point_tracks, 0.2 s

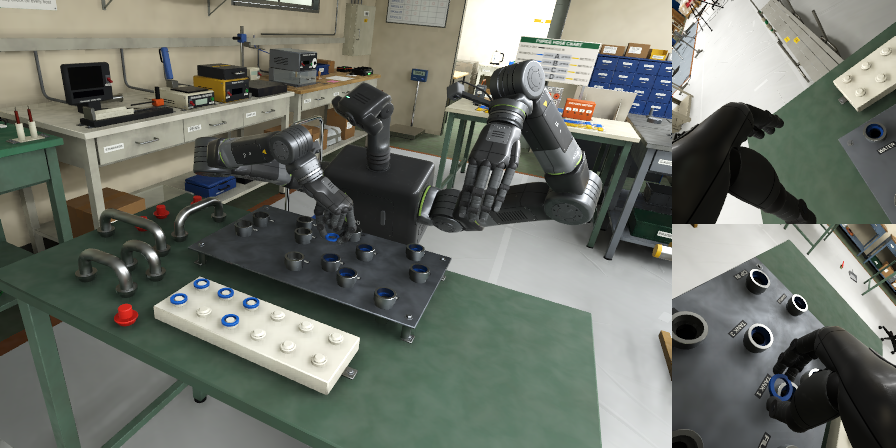R -8 24 997, -9 90 42, 95 20 -24, 25, tips 15 27 124, 24 66 125, 6 67 125, -10 41 57, -22 41 51. L 244 -41 781, -8 90 43, 44 -35 82, 96, tips 15 12 123, 21 -106 124, 4 -106 125, -13 -107 122, -28 -104 102. Base. Camera 1411, 8 -90 -43
0: (336.4, 183.7, 0.947)
1: (322.3, 231.6, 1.002)
2: (341.1, 235.7, 0.991)
3: (0.015, 0.027, 0.124)
4: (0.024, 0.066, 0.125)
5: (0.006, 0.067, 0.125)
6: (-0.010, 0.041, 0.057)
7: (-0.022, 0.041, 0.051)
10: (488.2, 133.3, 0.730)
11: (478.1, 190.5, 0.829)
12: (465.9, 210.7, 0.734)
13: (0.015, 0.012, 0.123)
14: (0.021, -0.106, 0.124)
15: (0.004, -0.106, 0.125)
16: (-0.013, -0.107, 0.122)
17: (-0.028, -0.104, 0.102)
base: (0.000, 0.000, 0.000)

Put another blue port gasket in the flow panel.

0: (348.4, 177.8, 1.004)
1: (337.5, 224.4, 1.056)
2: (349.9, 225.8, 1.054)
3: (0.016, 0.040, 0.121)
4: (0.023, 0.061, 0.124)
5: (0.005, 0.059, 0.123)
6: (-0.010, 0.042, 0.056)
7: (-0.021, 0.041, 0.051)
10: (487.9, 133.2, 0.730)
11: (478.0, 190.4, 0.829)
12: (465.8, 210.6, 0.734)
